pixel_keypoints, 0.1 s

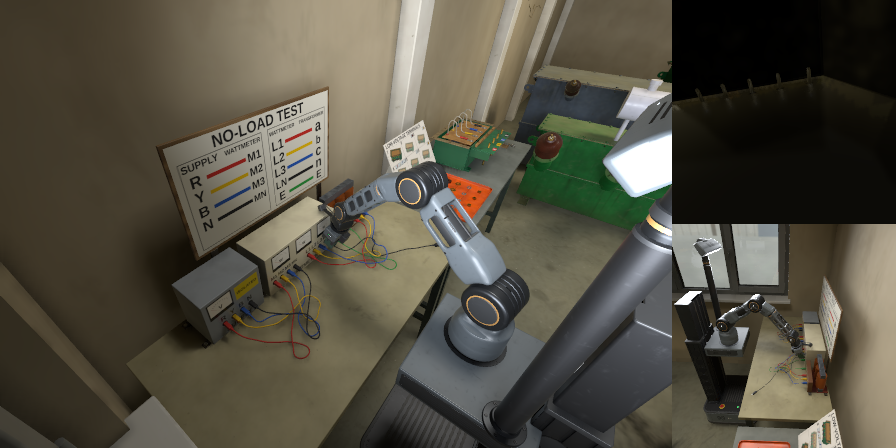R -19 67 1218, -30 59 75, 61 -48 62, 11. Base. Camera 872, 2 -78 -62

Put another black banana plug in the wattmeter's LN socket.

R505497499490529496497521502 B500500500
